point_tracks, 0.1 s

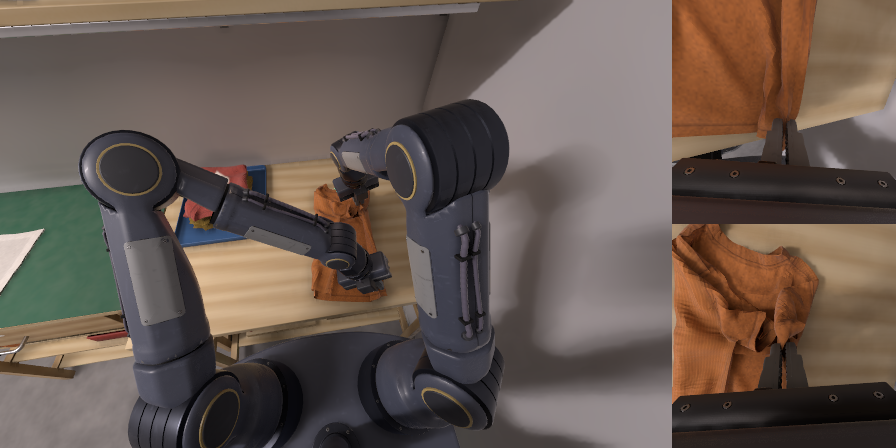R 68 -70 747, 17 38 91, 92 -38 -1, 5. L 104 154 631, 45 51 74, 89 -34 -31, 4. Base. Head -7 54. Camera 1451, 0 -58 -81
0: (354.0, 177.1, 0.638)
1: (354.1, 201.0, 0.747)
2: (361.8, 197.8, 0.747)
10: (358.3, 266.1, 0.543)
11: (381.0, 283.1, 0.628)
12: (372.2, 285.6, 0.635)
base: (0.000, 0.000, 0.000)
head: (-0.119, 0.949)

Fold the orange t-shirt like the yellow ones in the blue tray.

0: (351.0, 178.8, 0.639)
1: (351.6, 202.3, 0.748)
2: (359.6, 198.5, 0.749)
10: (352.7, 266.6, 0.544)
11: (379.3, 282.4, 0.625)
12: (369.6, 285.5, 0.634)
